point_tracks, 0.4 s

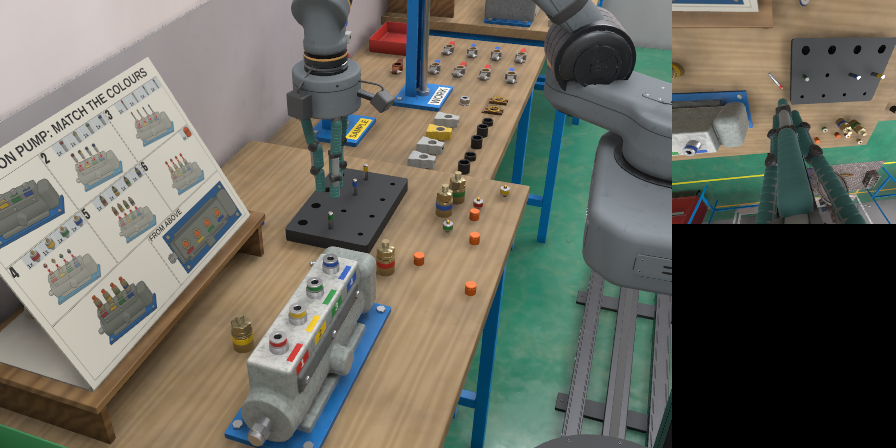R -8 -63 1170, 3 82 56, -34 -52 78, 18. Base. Camera 1512, -3 -83 -56
0: (327.2, 115.4, 1.102)
1: (334.2, 189.4, 1.155)
2: (326.1, 177.9, 1.185)
base: (0.000, 0.000, 0.000)

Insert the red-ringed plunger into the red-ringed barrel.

0: (330.9, 144.2, 1.130)
1: (334.0, 215.7, 1.182)
2: (332.6, 202.9, 1.213)
